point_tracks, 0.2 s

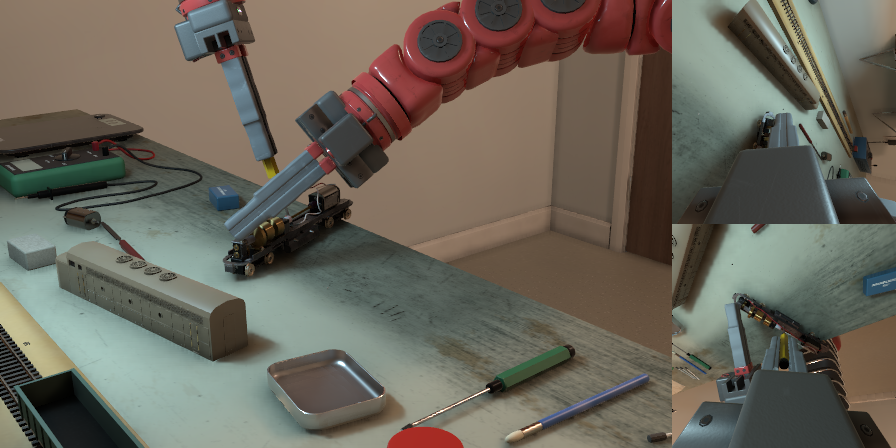R -70 -76 820, 31 93 17, 8 -21 98, 10. L -84 1 751, -76 65 -7, -64 -76 -14, 0. Camera 1140, -3 -95 -32
0: (220.9, 24.5, 0.800)
1: (260.0, 146.8, 0.806)
2: (265.1, 143.3, 0.835)
10: (342.8, 137.4, 0.760)
11: (233.0, 215.2, 0.750)
12: (247.7, 232.3, 0.753)

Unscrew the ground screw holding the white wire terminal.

0: (219.4, 22.4, 0.799)
1: (259.5, 144.3, 0.809)
2: (263.1, 141.9, 0.829)
10: (342.6, 138.5, 0.760)
11: (233.2, 216.8, 0.750)
12: (247.9, 233.8, 0.753)
